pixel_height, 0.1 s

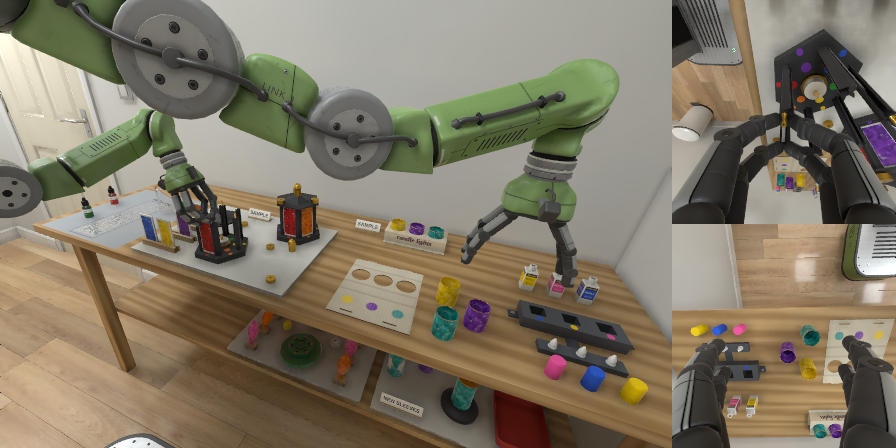R 310 267 424, 0 100 0, -93 0 37, 126, tips 18 -74 147, 18 74 147, -18 74 147, -18 -74 147. L -336 360 730, 41 90 -16, 37 0 93, 3, tips 18 9 147, 18 -10 147, -18 -7 146, -18 8 146. Base. Camera 499, 2 44 90, 100 -4 0

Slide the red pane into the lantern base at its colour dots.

R513261232500500500500 L204218139500500500511t500505500i500495500m500493500r500506500 B500500500
